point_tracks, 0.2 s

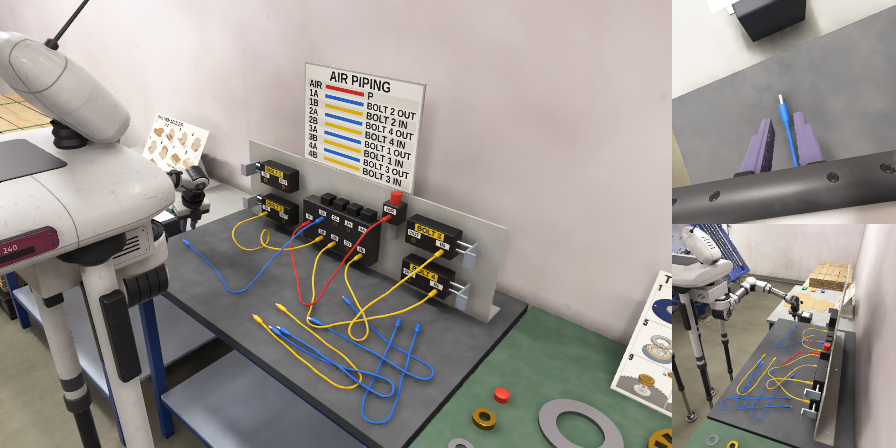R -498 9 1644, -31 66 69, 76 -26 59, 23. Base. Camera 1705, 4 -89 -46
0: (191.0, 201.3, 1.561)
1: (181.1, 227.5, 1.631)
2: (193.2, 224.0, 1.656)
base: (0.000, 0.000, 0.000)

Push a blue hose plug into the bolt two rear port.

0: (190.8, 202.3, 1.564)
1: (180.9, 228.4, 1.634)
2: (193.0, 225.0, 1.660)
